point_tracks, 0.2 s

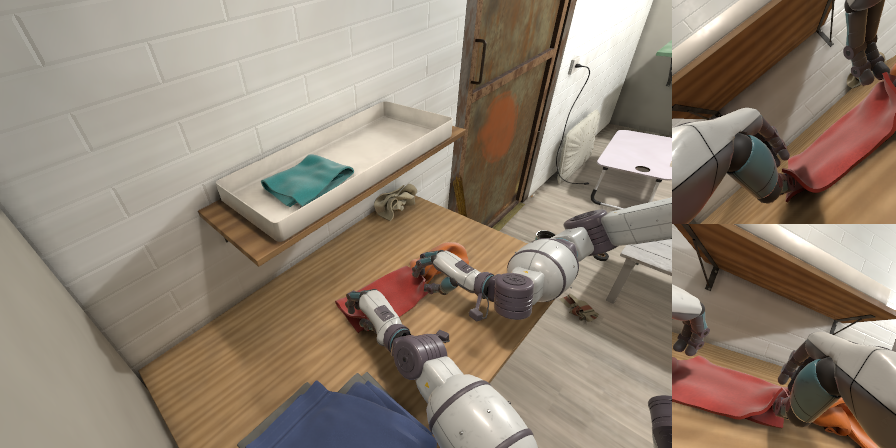R 245 156 1047, -44 40 81, -42 -88 20, 23, tips 21 36 153, 30 80 154, 6 78 154. L 66 241 990, -34 36 87, 42 88 -20, 22, tips 22 -37 153, 29 -81 153, 6 -79 154. Base. Camera 844, -11 -78 -61
0: (451.6, 265.5, 0.950)
1: (425.8, 285.5, 1.043)
2: (418.6, 271.6, 1.052)
3: (0.021, 0.036, 0.153)
4: (0.030, 0.080, 0.154)
5: (0.006, 0.078, 0.154)
10: (380.0, 306.5, 0.885)
11: (363.3, 321.4, 0.985)
12: (356.4, 306.5, 0.994)
13: (0.022, -0.037, 0.153)
14: (0.029, -0.081, 0.153)
15: (0.006, -0.079, 0.154)
base: (0.000, 0.000, 0.000)

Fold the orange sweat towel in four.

0: (451.5, 265.5, 0.950)
1: (426.0, 286.2, 1.042)
2: (418.2, 271.0, 1.052)
3: (0.021, 0.035, 0.153)
4: (0.030, 0.081, 0.154)
5: (0.006, 0.081, 0.154)
10: (379.9, 306.4, 0.886)
11: (363.7, 322.1, 0.985)
12: (356.0, 305.7, 0.995)
13: (0.021, -0.034, 0.153)
14: (0.030, -0.082, 0.154)
15: (0.006, -0.081, 0.154)
